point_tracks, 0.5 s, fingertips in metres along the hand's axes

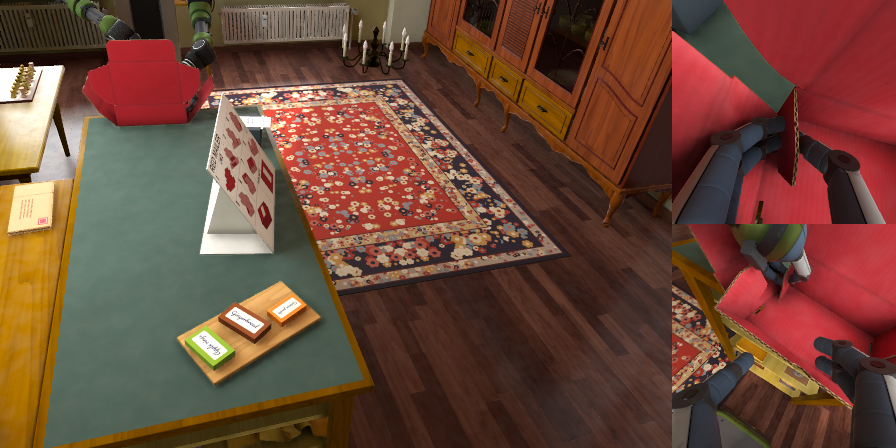R -681 -536 2055, 42 90 -12, -61 18 -77, 66, tips 0 -42 145, 12 40 147, -12 42 146. L -556 -421 1961, 2 100 -6, -92 0 -40, 0, tips 0 7 144, 12 -6 144, -12 -7 146. Base. Camera 942, 6 -79 -61
0: (146.5, 56.9, 2.069)
1: (167.6, 84.1, 2.088)
2: (148.4, 83.6, 2.021)
3 thumb: (0.000, -0.042, 0.145)
4 index: (0.012, 0.040, 0.147)
5 middle: (-0.012, 0.042, 0.146)
10: (183.5, 76.2, 1.968)
11: (180.8, 108.1, 1.957)
12: (186.4, 108.5, 1.965)
13 thumb: (0.000, 0.007, 0.144)
14 index: (0.012, -0.006, 0.144)
15 middle: (-0.012, -0.007, 0.146)
base: (0.000, 0.000, 0.000)

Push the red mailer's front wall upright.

0: (147.1, 58.7, 2.049)
1: (168.3, 86.2, 2.068)
2: (148.4, 85.7, 2.001)
4 index: (0.012, 0.041, 0.147)
5 middle: (-0.012, 0.041, 0.146)
10: (183.7, 78.8, 1.974)
11: (180.9, 110.7, 1.965)
12: (186.4, 111.2, 1.973)
13 thumb: (0.000, -0.021, 0.126)
14 index: (0.012, 0.016, 0.133)
15 middle: (-0.012, 0.016, 0.132)
